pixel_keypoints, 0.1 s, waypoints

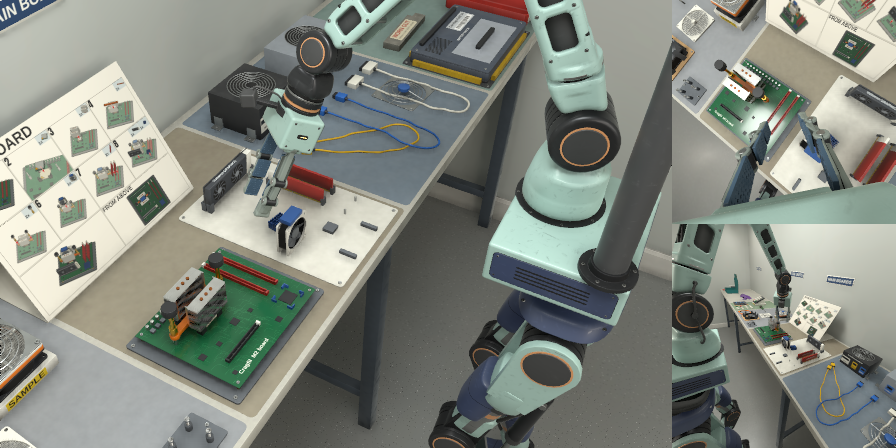R -132 -50 1261, -41 76 50, -36 -64 68, 51. Base. Camera 1008, 2 -73 -68

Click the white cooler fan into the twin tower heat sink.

R470378513436472514435430520 B500499499
